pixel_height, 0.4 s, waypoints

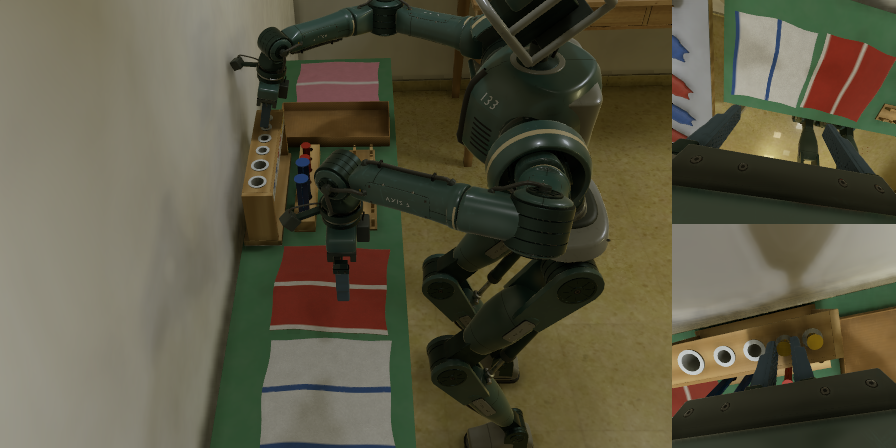R -217 1009 1426, -21 98 -1, 2 1 100, 18. L -23 893 817, 0 100 0, 3 0 100, 110. Base. Camera 1195, -3 69 72, 100 4 0

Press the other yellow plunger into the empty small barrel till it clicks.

R264118188500500500493 L343267301 B500500500
